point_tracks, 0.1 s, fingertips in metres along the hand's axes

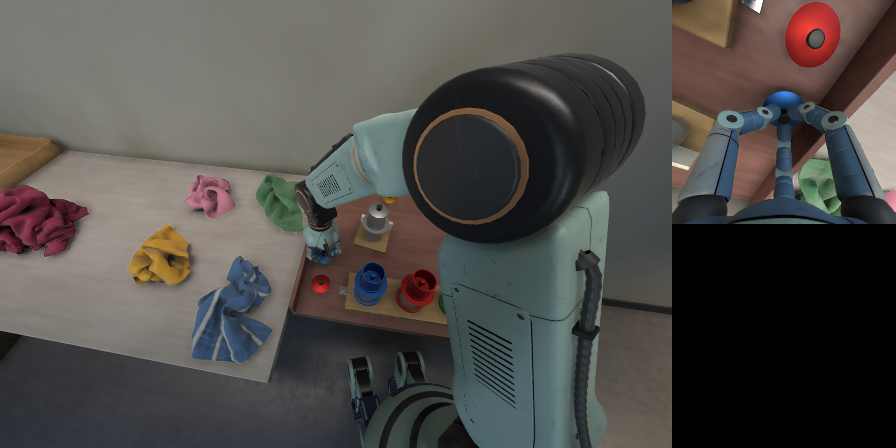R -37 85 666, 1 60 80, -97 -19 15, 11, tips 0 -13 146, 12 6 146, -12 7 146. Base. Camera 1426, 0 -60 -80
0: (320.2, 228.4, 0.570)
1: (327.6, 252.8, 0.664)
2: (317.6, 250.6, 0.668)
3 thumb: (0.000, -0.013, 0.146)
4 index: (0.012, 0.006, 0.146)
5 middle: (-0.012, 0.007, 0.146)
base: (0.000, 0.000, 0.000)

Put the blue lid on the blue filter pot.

0: (320.8, 221.4, 0.541)
1: (326.6, 247.5, 0.636)
2: (319.9, 246.1, 0.639)
3 thumb: (0.000, -0.006, 0.142)
4 index: (0.002, 0.001, 0.141)
5 middle: (-0.004, 0.002, 0.141)
